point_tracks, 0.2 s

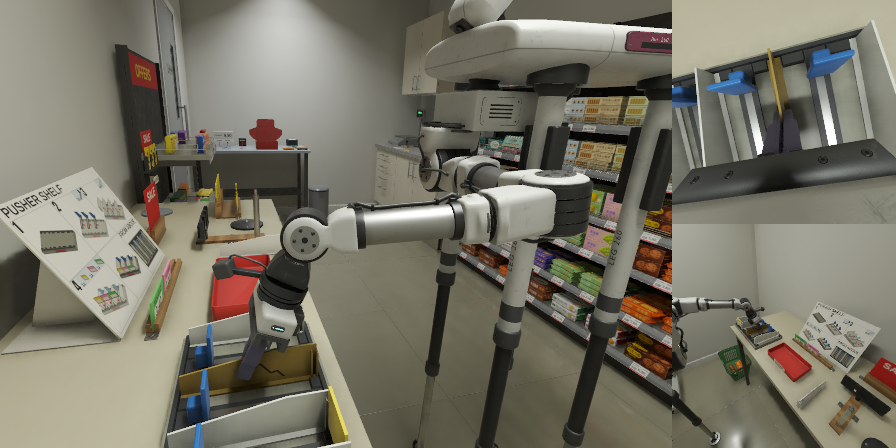R -133 213 542, -42 89 18, -26 -30 92, 2. Base. Camera 404, 3 -95 -30
0: (276.3, 297.4, 0.521)
1: (245.0, 371.9, 0.532)
2: (244.5, 362.0, 0.553)
base: (0.000, 0.000, 0.000)

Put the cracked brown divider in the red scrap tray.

0: (276.6, 291.6, 0.518)
1: (245.2, 366.3, 0.530)
2: (244.7, 357.5, 0.549)
